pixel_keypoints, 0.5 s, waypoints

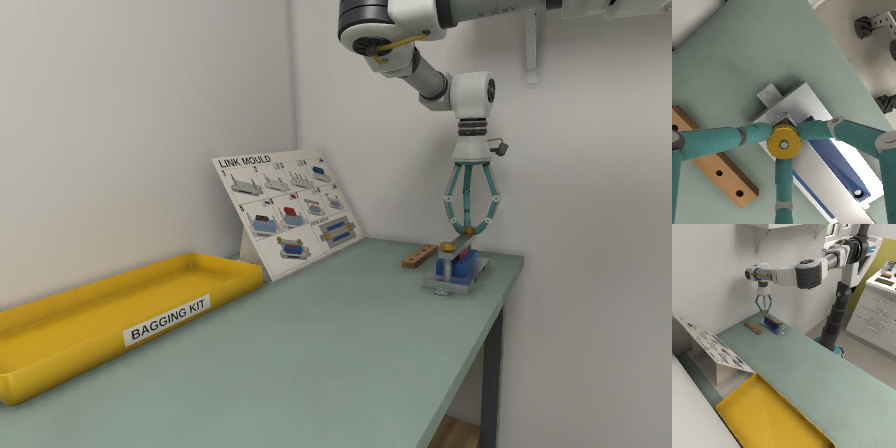R 296 10 901, 4 97 22, -18 22 -96, 23, tips 0 -17 198, 15 9 199, -15 9 199. Base. Camera 309, -4 -97 -22

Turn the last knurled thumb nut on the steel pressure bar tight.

R633424499629503489632506510t500503499i496497499m504497498 B500500500
